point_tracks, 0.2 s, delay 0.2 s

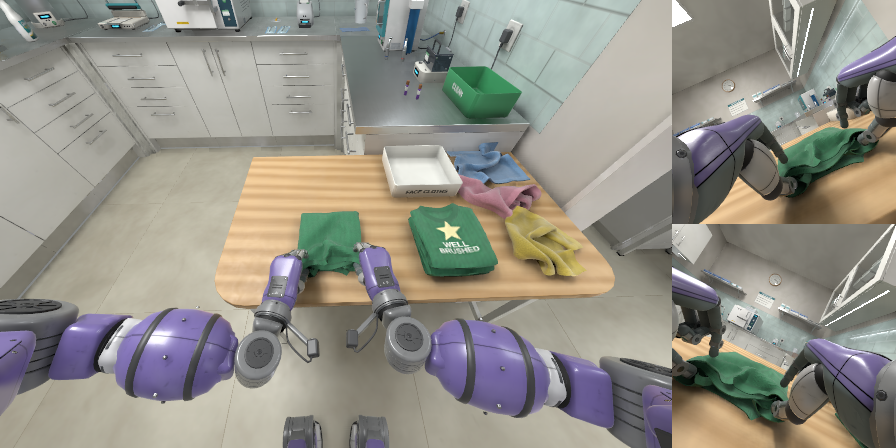R 51 82 541, -23 -6 97, -3 -100 -6, 13, tips 15 27 124, 15 66 126, 6 44 74, -10 40 66. L -74 96 535, 19 -7 98, 2 100 7, 13, tips 15 -27 124, 15 -66 126, 6 -44 74, -10 -40 66. Base. Head 0 52. Camera 1311, 0 -62 -78
0: (376.4, 269.5, 0.424)
1: (356.2, 263.4, 0.542)
2: (355.8, 250.1, 0.540)
3: (0.015, 0.027, 0.124)
4: (0.015, 0.066, 0.126)
5: (0.006, 0.044, 0.074)
6: (-0.010, 0.040, 0.066)
10: (283.0, 278.9, 0.417)
11: (304.2, 269.9, 0.536)
12: (303.8, 256.4, 0.534)
13: (0.015, -0.027, 0.124)
14: (0.015, -0.066, 0.126)
15: (0.006, -0.044, 0.074)
16: (-0.010, -0.040, 0.066)
base: (0.000, 0.000, 0.000)
head: (-0.002, 0.902)

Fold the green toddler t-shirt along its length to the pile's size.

0: (375.8, 265.6, 0.428)
1: (355.8, 260.4, 0.546)
2: (355.5, 247.1, 0.544)
3: (0.016, 0.027, 0.124)
4: (0.015, 0.067, 0.126)
5: (0.006, 0.043, 0.074)
10: (283.4, 274.4, 0.422)
11: (304.4, 266.6, 0.540)
12: (303.9, 253.0, 0.538)
